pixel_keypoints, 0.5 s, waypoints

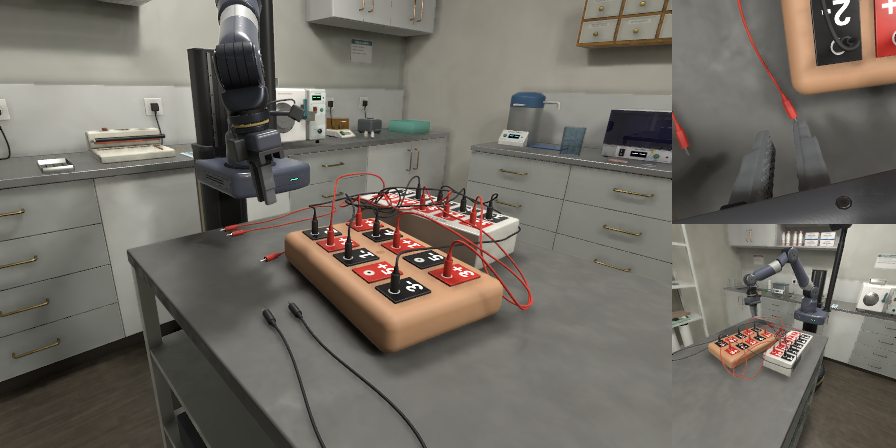R -129 -52 705, 12 91 40, 62 25 -75, 19. Base. Camera 1170, 2 -94 -34

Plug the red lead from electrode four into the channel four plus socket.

R428392536425483520437491524 B500500500
